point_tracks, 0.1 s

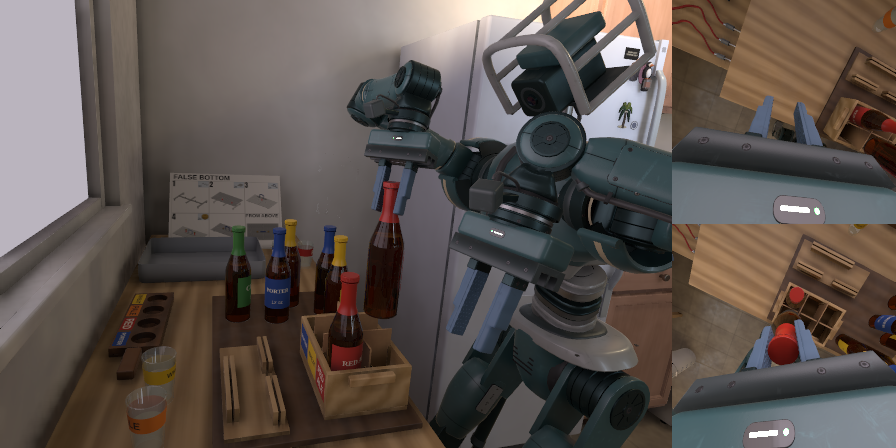R 86 -30 701, -24 97 -3, -81 -18 57, 30. L 145 115 456, -37 93 7, -46 -25 86, 30. Base. Camera 1291, 6 -97 -23
0: (404.4, 134.0, 0.705)
1: (401.2, 207.0, 0.687)
2: (374.4, 202.4, 0.715)
10: (515.6, 226.4, 0.448)
11: (454.3, 320.1, 0.478)
12: (488.8, 342.0, 0.435)
base: (0.000, 0.000, 0.000)

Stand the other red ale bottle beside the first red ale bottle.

0: (405.9, 147.9, 0.698)
1: (395.4, 220.5, 0.688)
2: (383.7, 218.3, 0.699)
10: (515.7, 226.5, 0.448)
11: (454.3, 320.2, 0.478)
12: (488.8, 342.1, 0.435)
